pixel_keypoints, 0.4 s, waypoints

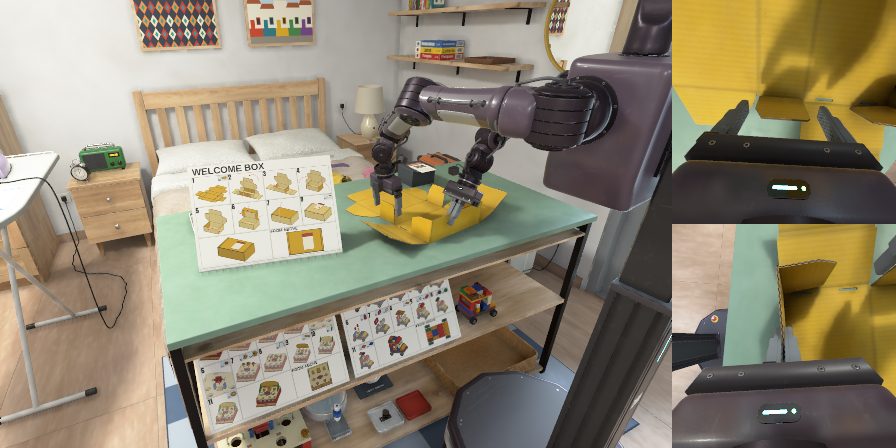R 362 -10 1224, -40 90 15, -56 -37 74, 3. L 178 -59 1324, 14 84 52, 56 37 -74, 100. Base. Camera 613, -2 -89 -45

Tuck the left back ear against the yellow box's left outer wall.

R633446490617499492615496487 L552428489566484490542467490 B500500500
